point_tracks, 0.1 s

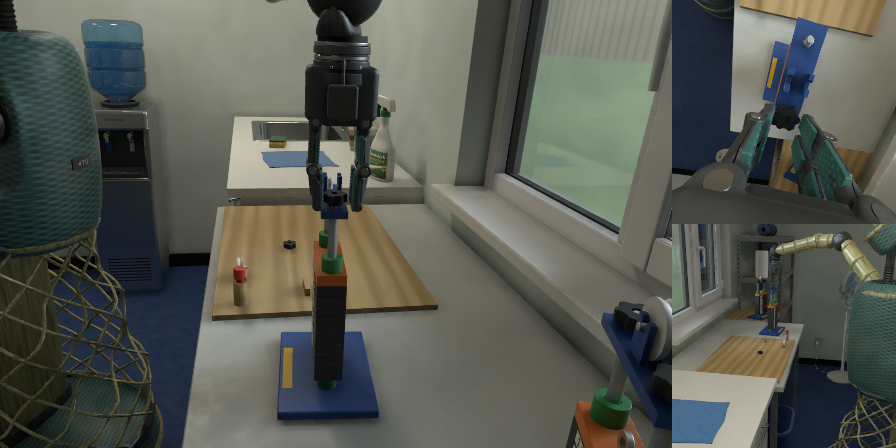R 1 -40 620, -4 94 35, 100 1 6, 34. Base. Camera 494, 4 -94 -35
0: (339.6, 89.4, 0.578)
1: (313.9, 189.7, 0.618)
2: (357.6, 190.5, 0.621)
base: (0.000, 0.000, 0.000)

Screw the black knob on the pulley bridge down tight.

0: (346.1, 89.7, 0.580)
1: (323.0, 192.5, 0.609)
2: (359.9, 187.2, 0.636)
